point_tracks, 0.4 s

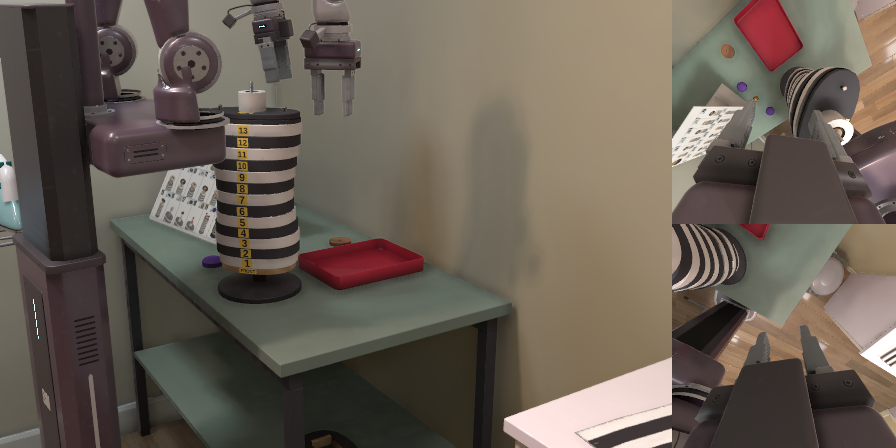R -5 -215 1464, 1 96 29, 96 7 -27, 45. L -126 -329 1737, 16 96 23, -25 26 -93, 78. Base. Camera 1366, -1 -96 -28
0: (331.6, 41.4, 1.429)
1: (315.8, 106.9, 1.473)
2: (349.2, 108.0, 1.455)
10: (268.1, 18.8, 1.710)
11: (270.5, 76.2, 1.692)
12: (284.8, 72.3, 1.783)
base: (0.000, 0.000, 0.000)

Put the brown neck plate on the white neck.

0: (332.4, 41.9, 1.427)
1: (316.8, 107.6, 1.470)
2: (350.3, 108.5, 1.452)
10: (289.9, 51.9, 1.798)
11: (299.1, 106.6, 1.784)
12: (300.6, 101.0, 1.878)
